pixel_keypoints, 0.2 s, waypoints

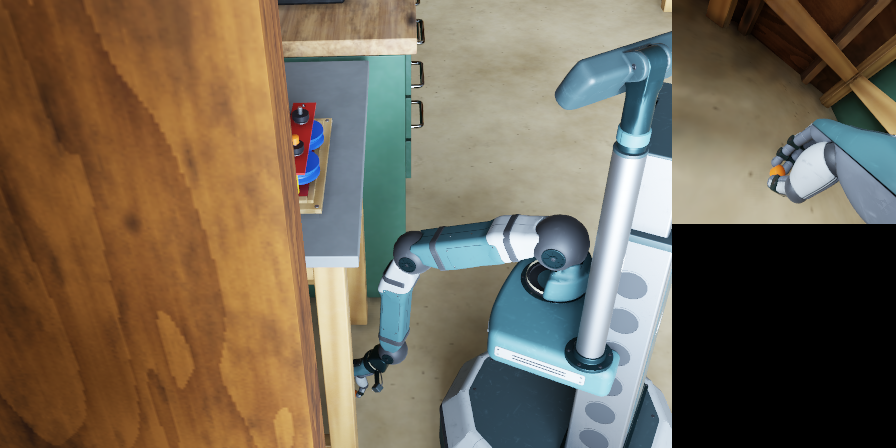R 49 464 2274, 6 77 63, -90 -24 37, 10, tips 15 33 124, 24 58 125, 6 59 125. Base. Camera 1847, -6 -77 -63

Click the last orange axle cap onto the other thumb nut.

R518686485523732487516729485t501510497i499495498m500495498 B500500499
